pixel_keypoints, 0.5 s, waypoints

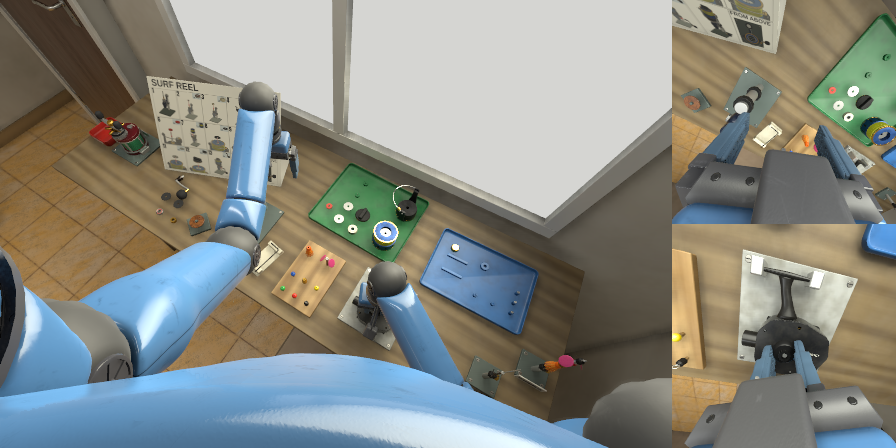R 102 218 829, 0 48 88, 99 13 -8, 30. L -160 -145 858, 0 49 87, 99 11 -6, 94. Base. Camera 895, 0 -49 -87

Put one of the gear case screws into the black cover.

R543603495526621496549626495 L431369500 B500500500
